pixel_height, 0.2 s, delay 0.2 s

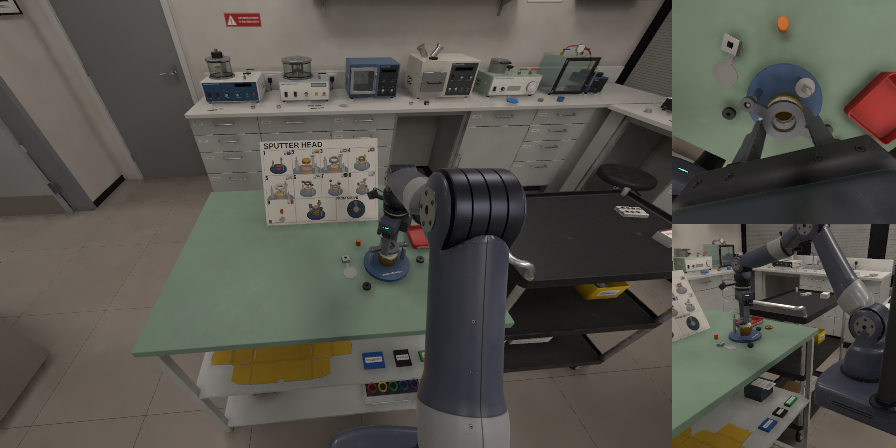R 159 557 561, 0 100 0, 53 0 85, 55. Base. Head 3 40. Camera 649, 0 65 76, 100 0 0

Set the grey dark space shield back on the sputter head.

R388246080500500500492 B500500500
